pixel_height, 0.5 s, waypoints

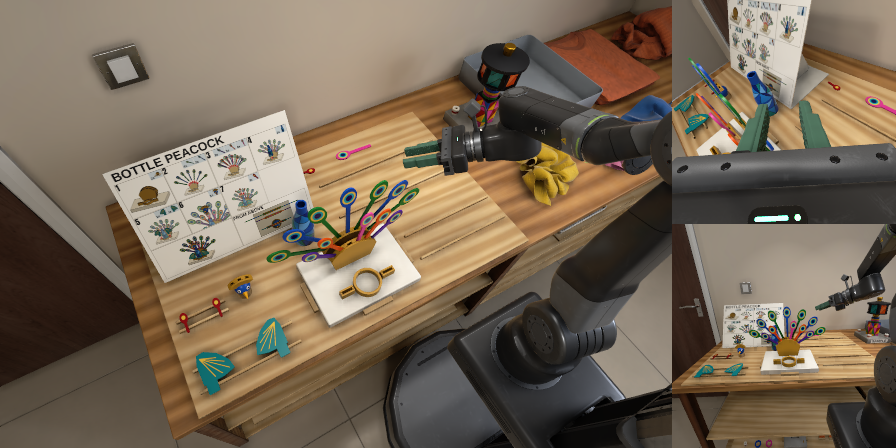R 174 675 601, -91 40 12, 20 18 96, 32. Base. Camera 944, 1 85 53, 100 -2 0

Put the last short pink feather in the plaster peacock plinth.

R383137228522452445500 B500500500
